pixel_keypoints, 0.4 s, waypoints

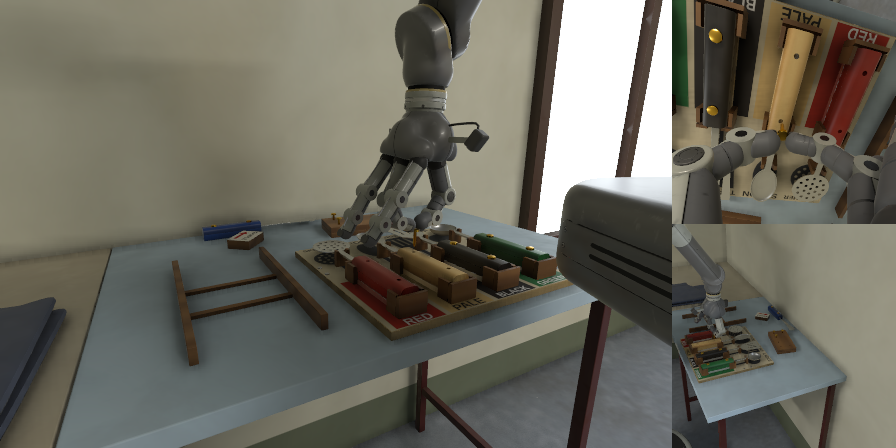R 122 7 589, -4 98 22, -81 9 -58, 5, tips 0 -16 158, 30 117 164, 0 12 160, -30 111 168. Camera 248, -2 -97 -26

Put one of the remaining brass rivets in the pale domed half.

R582393503579508501571510506t500503499i500501500m500496498r500500500
